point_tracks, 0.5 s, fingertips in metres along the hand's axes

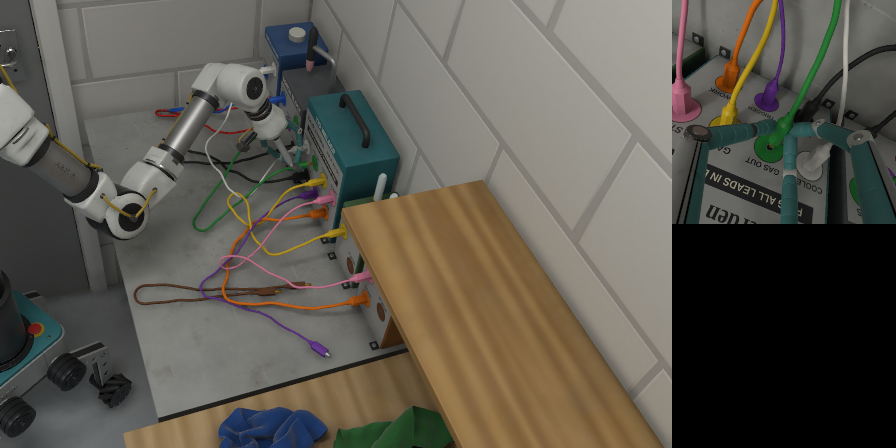R -93 -145 1750, 35 50 79, -28 -75 59, 9, tips 0 -14 200, 7 8 200, 0 8 198. Base. Camera 1372, 13 -65 -75
0: (275.3, 132.7, 1.655)
1: (297.6, 166.7, 1.741)
2: (294.5, 158.1, 1.759)
3 thumb: (0.000, -0.014, 0.200)
4 index: (0.007, 0.008, 0.200)
5 middle: (0.000, 0.008, 0.198)
base: (0.000, 0.000, 0.000)

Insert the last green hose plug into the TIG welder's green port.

0: (282.3, 130.9, 1.661)
1: (305.4, 172.4, 1.733)
2: (297.8, 151.1, 1.778)
3 thumb: (0.000, 0.023, 0.183)
4 index: (-0.032, -0.019, 0.175)
5 middle: (0.035, -0.020, 0.175)
